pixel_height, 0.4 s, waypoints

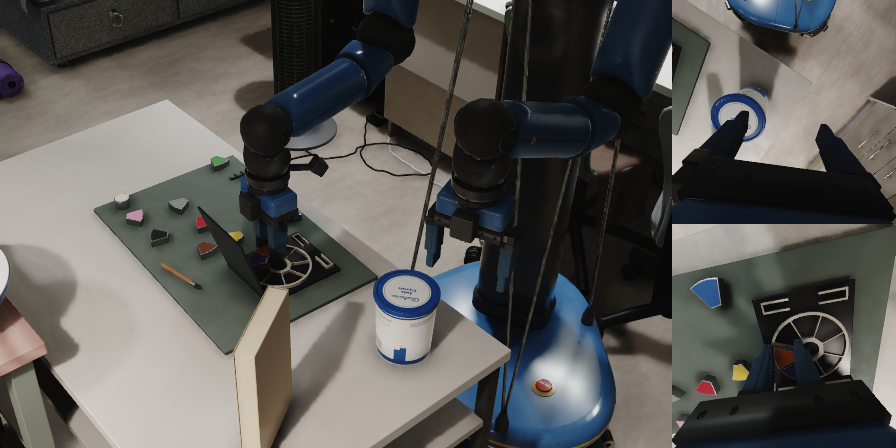R -101 970 1201, 0 100 0, 60 0 -80, 29. L 186 837 991, 0 100 0, 87 0 -50, 94. Base. Camera 1004, 0 61 79, 100 -1 0

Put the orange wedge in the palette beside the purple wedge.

R269235051500501500515 L467267167 B500500500
